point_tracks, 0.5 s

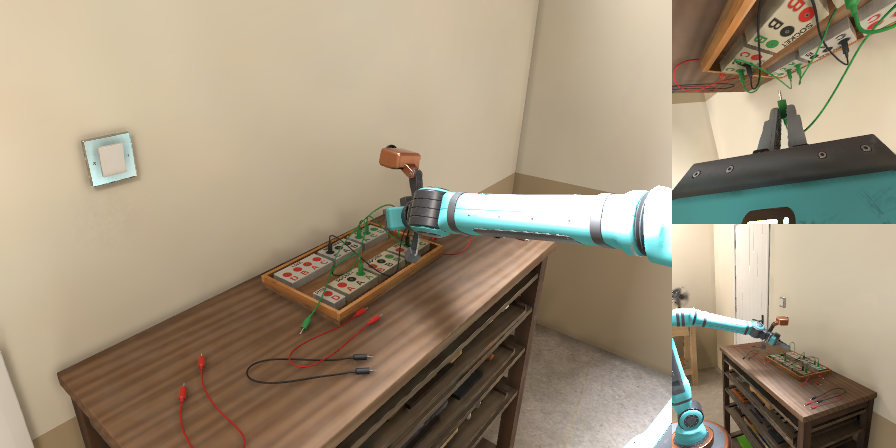R 145 -9 1180, -19 6 98, -98 9 -19, 10. Base. Camera 632, -1 -91 -41
0: (414.0, 215.5, 1.063)
1: (402.7, 218.8, 1.183)
2: (390.5, 219.9, 1.178)
base: (0.000, 0.000, 0.000)

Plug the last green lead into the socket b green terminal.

0: (409.2, 218.2, 1.092)
1: (396.8, 221.5, 1.212)
2: (388.9, 222.3, 1.208)
